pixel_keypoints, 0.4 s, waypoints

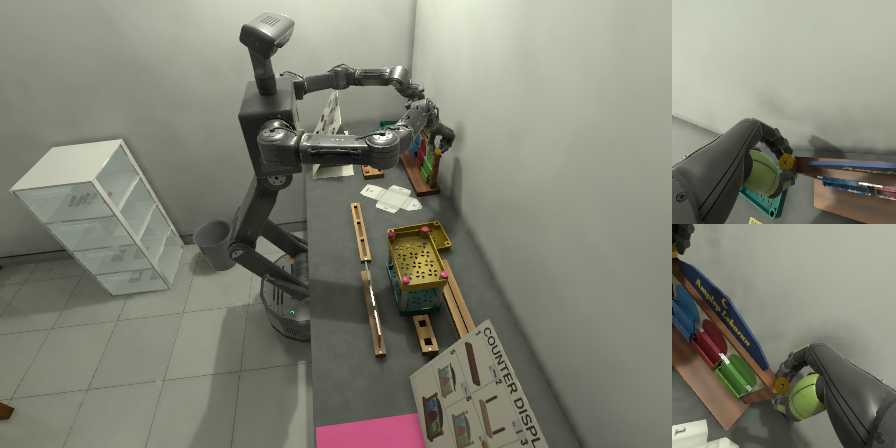R 389 -281 1284, 7 72 69, 91 -33 26, 20, tips 15 30 124, 24 64 125, 6 65 125, -10 40 61, -21 40 55. L 355 -487 1498, 8 72 69, -77 48 -41, 19, tips 16 -30 124, 24 -63 125, 6 -64 125, -10 -40 61, -21 -40 55. Base. Camera 925, -8 -72 -69

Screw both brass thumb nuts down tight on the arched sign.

R604345502596389508603389496t501510498i499496499m500494498r500501496l500501498 L579297502575337508580336496t500488497i499506499m500507498r500499496l500499497 B500500500
